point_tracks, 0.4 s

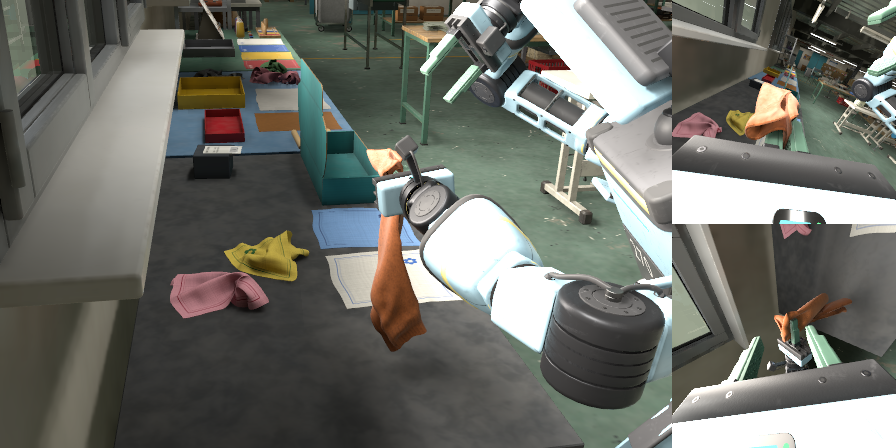R 172 -234 1130, -65 76 -1, 63 55 55, 60. L 90 -87 1100, -26 -39 89, 96 -21 19, 5. Base. Camera 710, 2 -92 -40
0: (487.2, 25.8, 1.131)
1: (426.2, 64.4, 1.108)
2: (452.6, 96.6, 1.152)
10: (418.6, 194.9, 0.994)
11: (398.7, 167.3, 1.103)
12: (383.8, 170.3, 1.098)
base: (0.000, 0.000, 0.000)

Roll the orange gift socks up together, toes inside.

0: (487.2, 25.8, 1.131)
1: (426.3, 64.4, 1.108)
2: (452.6, 96.6, 1.152)
10: (418.6, 194.7, 0.994)
11: (396.9, 166.0, 1.101)
12: (385.7, 171.2, 1.099)
